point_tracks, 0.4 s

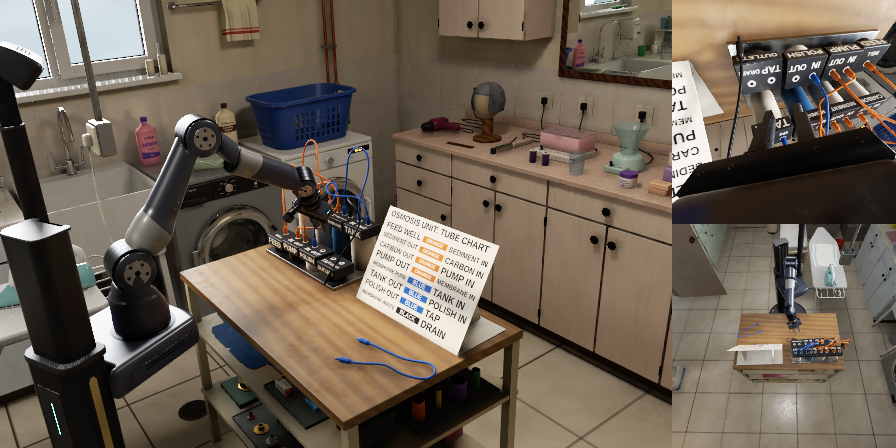R -46 7 1937, 22 57 79, -82 -34 47, 28. Base. Camera 935, -6 -92 -37
0: (310.5, 202.3, 1.841)
1: (326.4, 227.9, 1.925)
2: (314.1, 222.6, 1.948)
base: (0.000, 0.000, 0.000)

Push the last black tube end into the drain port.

0: (323.7, 219.2, 1.823)
1: (331.0, 252.8, 1.888)
2: (320.3, 245.4, 1.915)
